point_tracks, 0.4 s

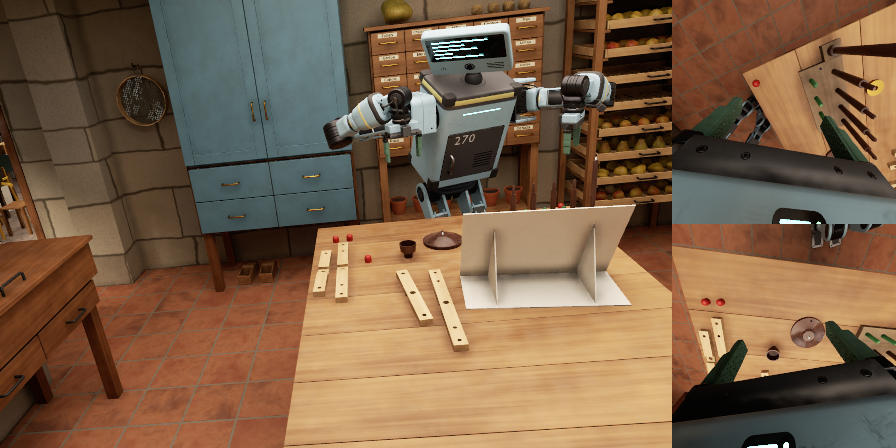R 243 -245 1851, 11 92 36, 95 -21 25, 110. L 827 -273 1803, 11 92 37, -60 36 -72, 110. Base. Camera 1567, -11 -93 -36
0: (400.4, 121.8, 1.807)
1: (385.8, 158.2, 1.835)
2: (418.8, 151.9, 1.867)
10: (572.6, 111.0, 1.759)
11: (565.4, 150.0, 1.757)
12: (575.4, 140.8, 1.850)
base: (0.000, 0.000, 0.000)

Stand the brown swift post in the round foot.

0: (400.4, 121.7, 1.807)
1: (385.9, 158.1, 1.835)
2: (418.8, 151.8, 1.867)
10: (572.6, 110.8, 1.759)
11: (565.3, 149.8, 1.757)
12: (575.3, 140.6, 1.850)
base: (0.018, -0.056, -0.009)
